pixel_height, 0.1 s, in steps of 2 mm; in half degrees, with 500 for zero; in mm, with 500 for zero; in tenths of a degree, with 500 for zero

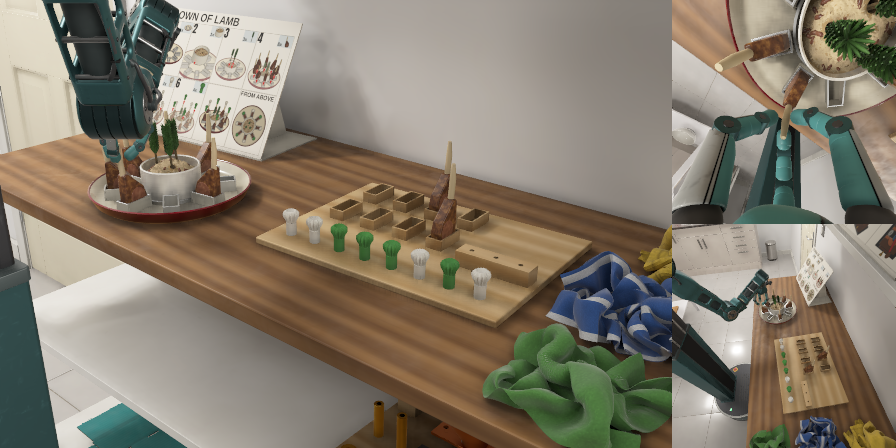R -377 436 1317, -11 99 -13, 86 3 -51, 19, tips 0 -17 152, 16 9 152, -15 9 152. Base. Camera 1415, 0 40 92, 100 1 0

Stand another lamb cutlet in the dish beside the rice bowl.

R117148492500500500501t500498500i501500500m499500500 B500500500
